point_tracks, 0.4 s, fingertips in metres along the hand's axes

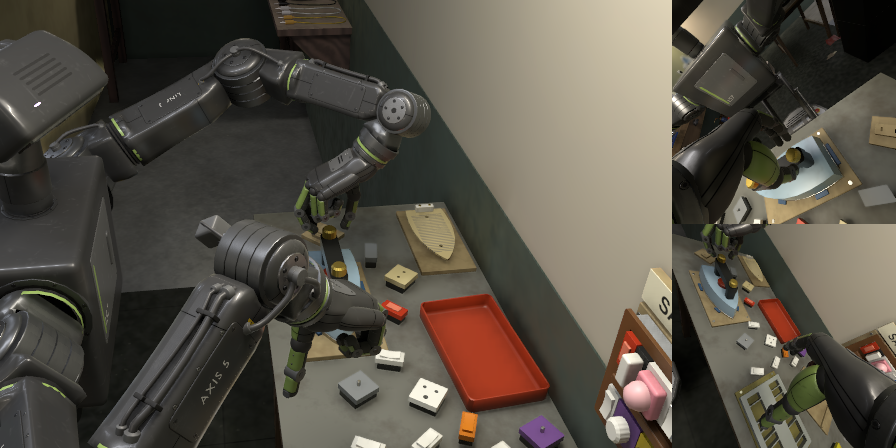R -5 151 807, -3 83 55, 72 -37 59, 96, tips 15 -12 123, 23 106 124, 6 106 125, -10 40 66, -21 39 60. L -11 -2 1176, -3 84 54, 99 -5 14, 36, tips 15 -21 125, 24 -72 125, 6 -72 125, -10 -40 66, -21 -39 59. Base. Camera 782, 3 -84 -55
0: (333.2, 273.4, 0.741)
1: (291.0, 385.3, 0.773)
2: (366.3, 335.2, 0.841)
3 thumb: (0.015, -0.012, 0.123)
4 index: (0.023, 0.106, 0.124)
5 middle: (0.006, 0.106, 0.125)
6 ring: (-0.010, 0.040, 0.066)
7 little: (-0.021, 0.039, 0.060)
10: (330.1, 155.7, 1.110)
11: (345.2, 220.7, 1.179)
12: (310.9, 222.5, 1.172)
13 thumb: (0.015, -0.021, 0.125)
14 index: (0.024, -0.072, 0.125)
15 middle: (0.006, -0.072, 0.125)
16 ring: (-0.010, -0.040, 0.066)
17 little: (-0.021, -0.039, 0.059)
base: (0.000, 0.000, 0.000)

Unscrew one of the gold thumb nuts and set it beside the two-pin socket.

0: (333.4, 273.6, 0.741)
1: (291.1, 385.4, 0.773)
2: (366.4, 335.3, 0.841)
5 middle: (0.005, 0.106, 0.125)
6 ring: (-0.010, 0.040, 0.067)
10: (330.0, 158.7, 1.114)
11: (344.5, 227.7, 1.172)
12: (311.9, 220.7, 1.187)
